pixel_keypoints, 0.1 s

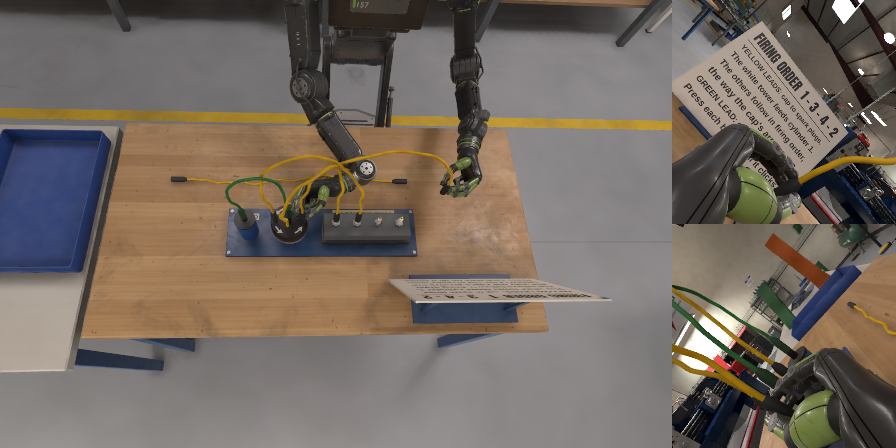R -87 -26 1061, -36 85 -38, -93 -36 8, 10, tips 20 35 124, 24 60 126, 5 60 126, -10 43 56, -22 42 51. L 302 -100 1055, -81 53 -26, -59 -76 27, 11, tips 15 -31 125, 24 -56 125, 7 -58 125, -10 -43 56, -22 -41 51. Base. Camera 1111, 6 -37 -93

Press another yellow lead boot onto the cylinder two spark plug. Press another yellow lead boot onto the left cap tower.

R483433507471489509464485509t498527488i496482493m500484492r500499500l501499500 L643411500608440499614447501t502481494i498509497m499508496r500500500l500500500 B500500500
